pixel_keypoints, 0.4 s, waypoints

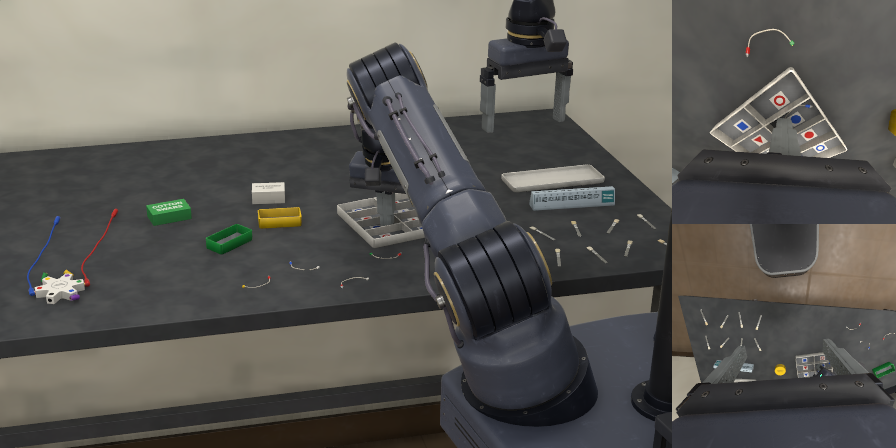R 283 -160 1687, 1 90 43, -94 16 -31, 110. L 89 -8 1941, 7 81 58, -95 -12 29, 0. Camera 856, -1 -90 -43

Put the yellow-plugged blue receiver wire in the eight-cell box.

R690225500723332500647349500 L547404500539489501559493499
